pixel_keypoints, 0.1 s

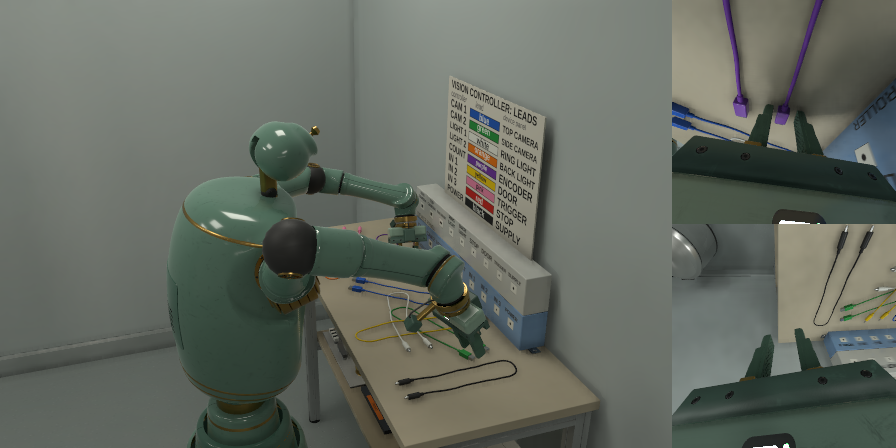R 263 235 1305, 39 73 56, -51 -33 79, 31. L 223 129 2048, 8 100 -3, 99 -7 10, 30. Base. Camera 1766, -3 -91 -40

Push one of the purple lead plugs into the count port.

R616618500 L569502501575561500569562502 B500500500
